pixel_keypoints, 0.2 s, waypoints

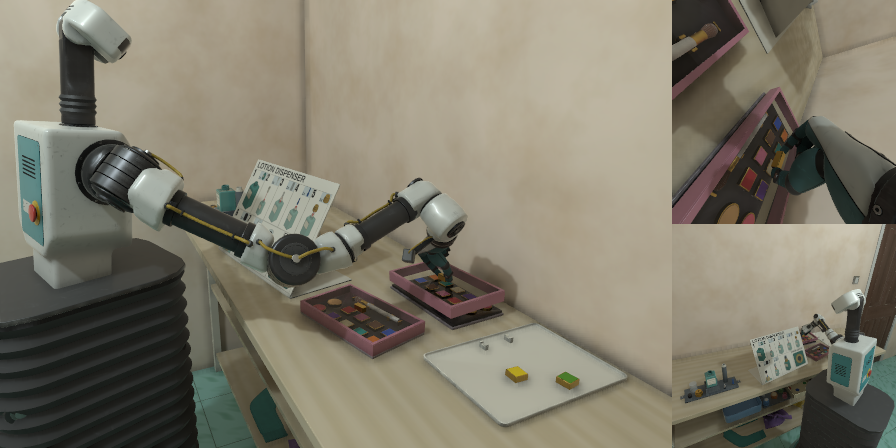R 252 119 1160, 48 75 46, -46 -23 86, 12, tips 15 28 124, 15 65 125, 7 44 63, -10 43 56, -22 42 51. Base. Camera 534, 1 -95 -30

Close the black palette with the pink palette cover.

R585519501607577506602572497t500517495i502484495m500500500r501499501l500500500 B500500500
